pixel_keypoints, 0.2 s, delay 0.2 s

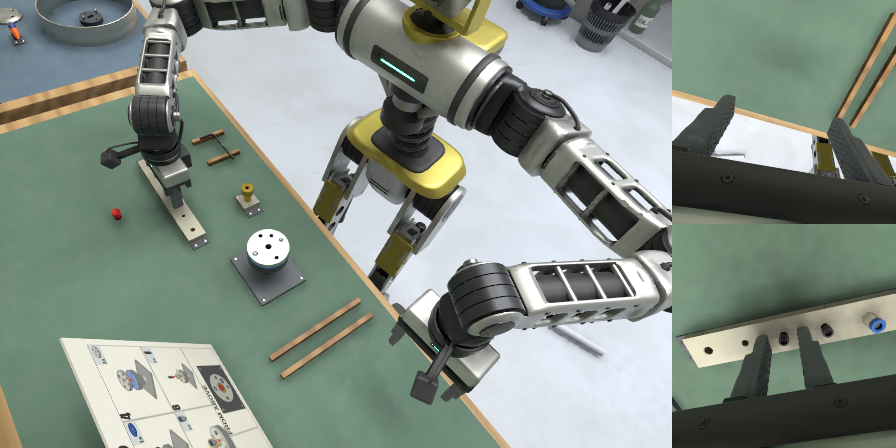R -328 -56 874, -14 58 80, -60 -70 39, 26. L 121 195 604, -14 57 81, -66 -66 35, 90. Base. Camera 756, 14 -57 -81

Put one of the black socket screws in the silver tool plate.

R327394500340463506335453494 L616659500557663500615753500
